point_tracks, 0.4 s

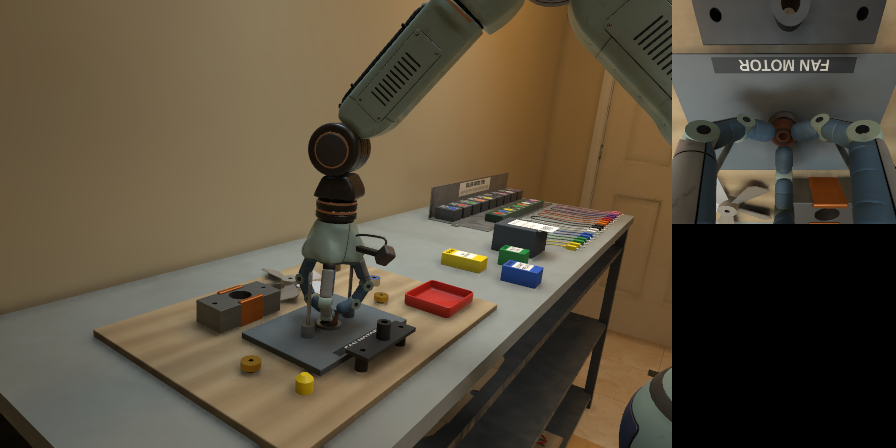R -10 137 752, -6 97 23, -93 3 -38, 19, tips 0 -19 132, 15 8 132, -15 9 132. Base. Camera 353, 7 -97 -24
0: (333.6, 237.2, 0.724)
1: (340.6, 311.6, 0.759)
2: (316.7, 314.2, 0.744)
3: (0.000, -0.019, 0.132)
4: (0.015, 0.008, 0.132)
5: (-0.015, 0.009, 0.132)
base: (0.000, 0.000, 0.000)

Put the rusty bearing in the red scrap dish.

0: (334.0, 230.2, 0.721)
1: (336.6, 305.7, 0.754)
2: (321.7, 307.2, 0.745)
3: (0.000, -0.014, 0.130)
4: (0.008, 0.005, 0.128)
5: (-0.009, 0.005, 0.129)
